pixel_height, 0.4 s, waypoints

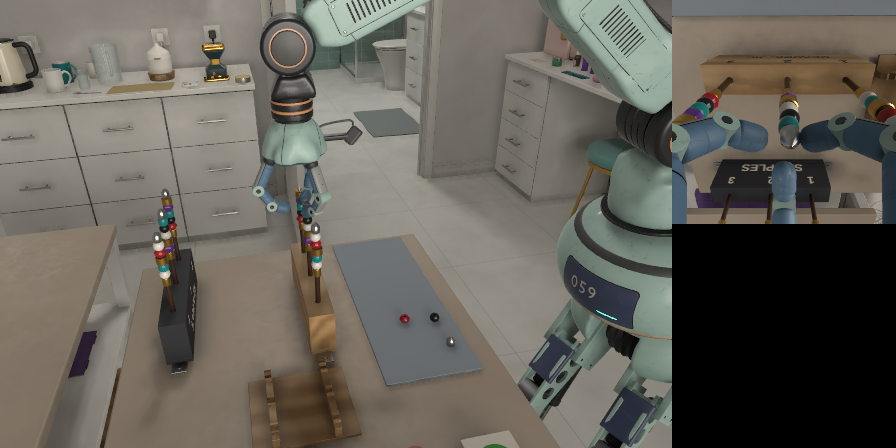R -68 370 724, 0 100 0, -32 0 -95, 26, tips 0 -21 132, 18 11 132, -18 10 133. Base. Camera 562, -1 48 88, 100 3 0

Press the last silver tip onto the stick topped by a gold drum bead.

R299209193500500500501t500500500i501500500m500500499
